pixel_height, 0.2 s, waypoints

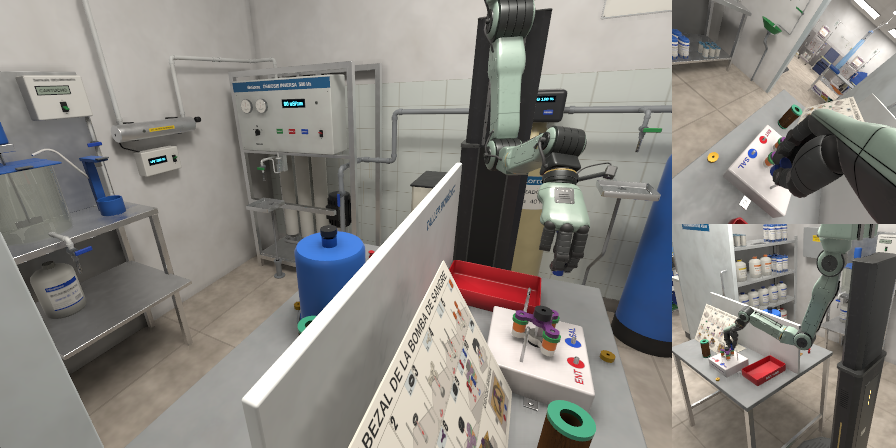R 463 369 622, -1 100 -2, -39 -2 -92, 5, tips 19 44 148, 31 67 150, 7 69 150, -13 51 67. Base. Camera 576, -2 38 92, 100 5 0

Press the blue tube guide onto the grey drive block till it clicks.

R572262220499482500495t501512496i499493498m500493497r500500500
